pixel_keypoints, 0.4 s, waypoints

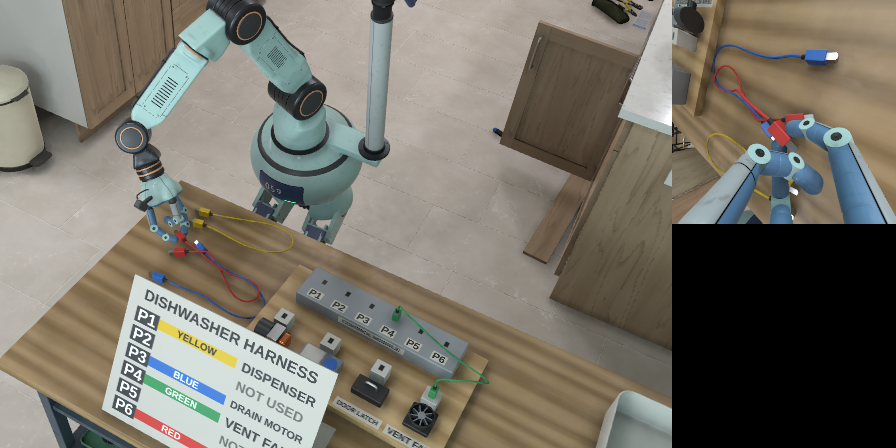R -363 24 1706, 34 88 33, -66 -2 75, 19, tips 0 28 101, 15 2 144, -9 -1 141. Base. Camera 1333, 9 -68 -72

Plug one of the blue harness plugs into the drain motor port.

R308464475338531482331531475t500500500i482499492m519499489 B500500500
